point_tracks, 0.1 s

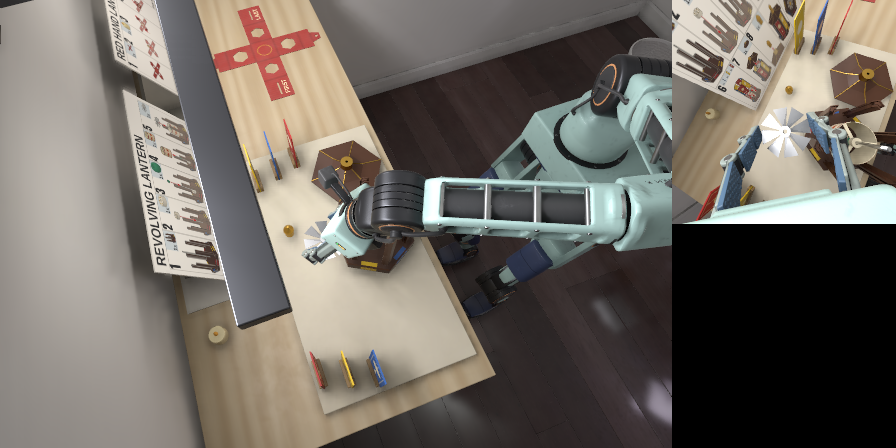R -22 22 753, -36 17 92, 53 -77 35, 79. Base. Camera 893, -3 -42 -91
0: (347.8, 224.1, 0.643)
1: (308.6, 255.9, 0.736)
2: (336.9, 214.6, 0.771)
base: (0.000, 0.000, 0.000)

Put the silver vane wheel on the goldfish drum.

0: (363.1, 203.7, 0.611)
1: (321.6, 235.4, 0.708)
2: (350.6, 198.3, 0.738)
